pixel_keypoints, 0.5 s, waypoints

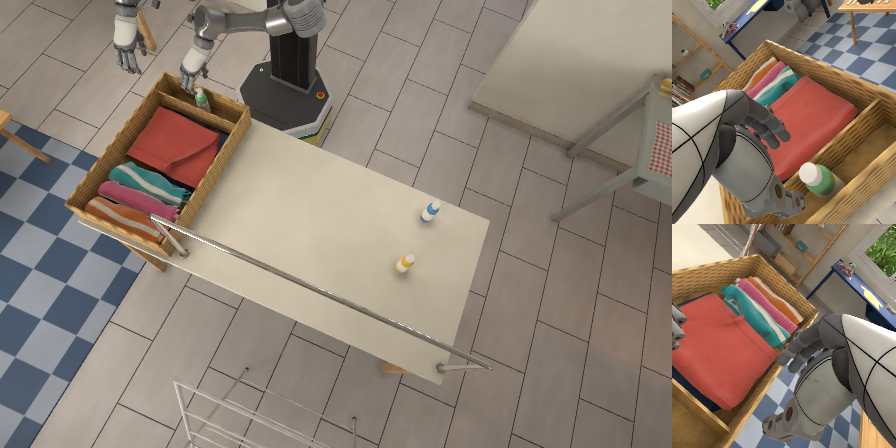R -663 -552 1352, -10 34 94, -21 91 -35, 61, tips 12 12 134, 25 90 135, 7 90 135, -11 90 131. L -502 -514 1441, -10 34 93, 56 -75 34, 61, tips 12 -12 134, 25 -90 136, 7 -90 135, -12 -91 131. Base. Camera 2218, 10 -34 -93

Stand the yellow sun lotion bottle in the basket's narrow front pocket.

R312285499326304500321338497t500501500i500499500m500500500r500499500 L366236492381265492364283493t500500500i500500500m500500500r500500500 B500500500
